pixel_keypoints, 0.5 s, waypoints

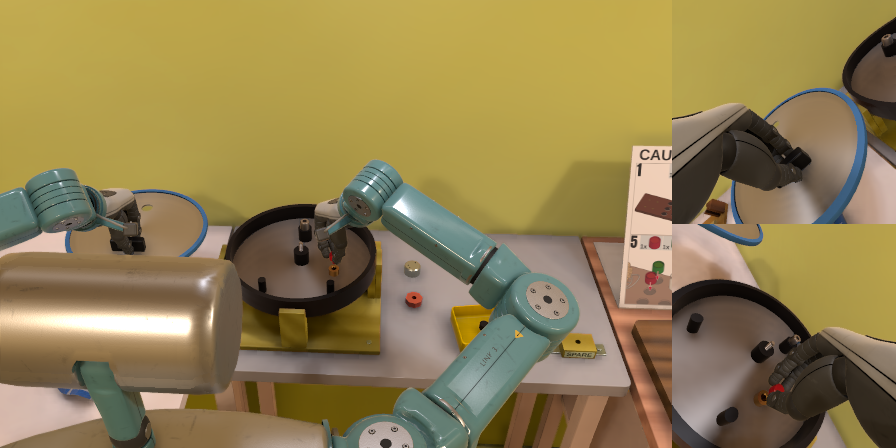R -5 51 1139, 1 78 62, -45 -55 70, 7, tips 15 36 124, 24 56 125, 6 59 124. L -338 30 1077, 2 69 72, -6 72 -69, 8, tips 15 -37 125, 21 -60 127, 4 -60 126. Base. Camera 861, -1 -78 -62

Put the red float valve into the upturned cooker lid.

R496466504499555506493544502t502510496i499495498m500497499 L274446499292532502295518497t500474489i499512496m501515493 B500500500
